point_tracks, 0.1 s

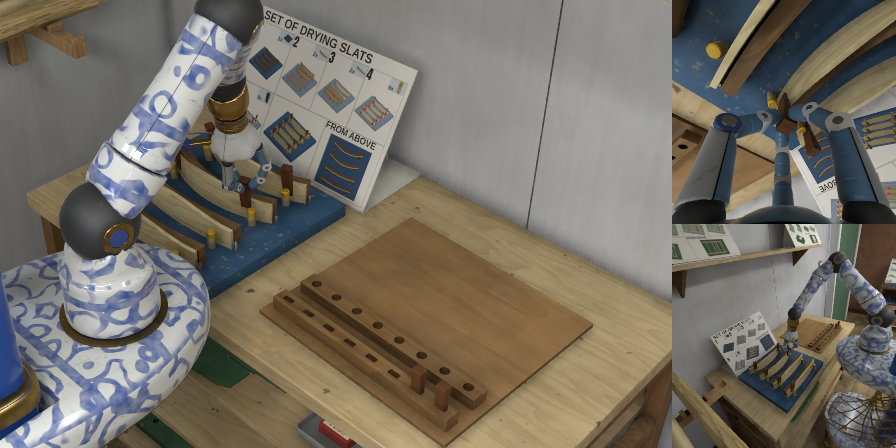R -174 -77 1959, 6 67 74, 39 -69 60, 15, tips 0 -12 144, 15 6 145, -16 6 145. Base. Camera 1240, 2 -80 -60
0: (233.4, 134.8, 1.871)
1: (238.0, 188.1, 1.949)
2: (246.2, 175.7, 1.970)
3: (0.000, -0.012, 0.144)
4: (0.015, 0.006, 0.145)
5: (-0.016, 0.006, 0.145)
base: (0.000, 0.000, 0.000)

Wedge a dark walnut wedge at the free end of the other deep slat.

0: (239.8, 136.9, 1.868)
1: (245.9, 187.6, 1.950)
2: (250.6, 180.4, 1.962)
3: (0.000, -0.011, 0.142)
4: (0.005, 0.005, 0.141)
5: (-0.006, 0.005, 0.141)
